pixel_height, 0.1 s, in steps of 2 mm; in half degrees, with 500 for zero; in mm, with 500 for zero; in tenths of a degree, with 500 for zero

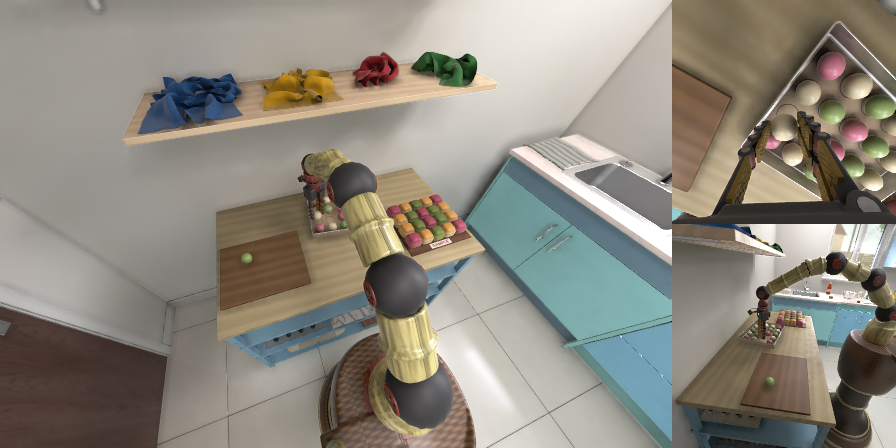R -92 805 729, -1 100 -1, 62 1 78, 43. Base. Camera 1742, 0 77 63, 100 0 0

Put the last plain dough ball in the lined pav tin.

R317212465501501499499 B500500500
